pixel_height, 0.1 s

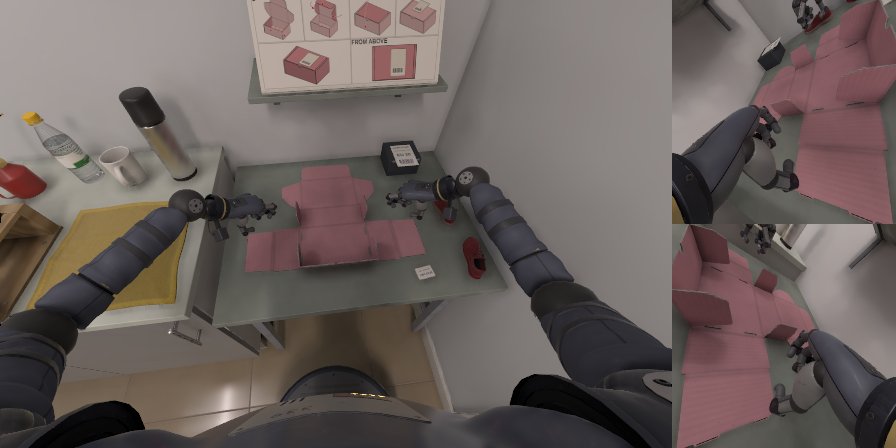R 202 606 485, -14 99 8, -88 -15 45, 29, tips 16 16 107, 16 77 108, 6 44 75, -10 40 66, -22 39 60. L -220 607 438, 11 99 10, -76 16 -63, 29, tips 16 -16 107, 16 -78 107, 6 -44 74, -10 -40 66, -21 -39 59. Base. Head -3 54. Camera 671, 0 81 59, 100 0 0

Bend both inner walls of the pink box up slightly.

R411221044497494496501t500500500i500500500m500500500r500500500l500500500 L252236044496507503501t500500500i500500500m500500499r500500500l501500500 B500500500 E499500
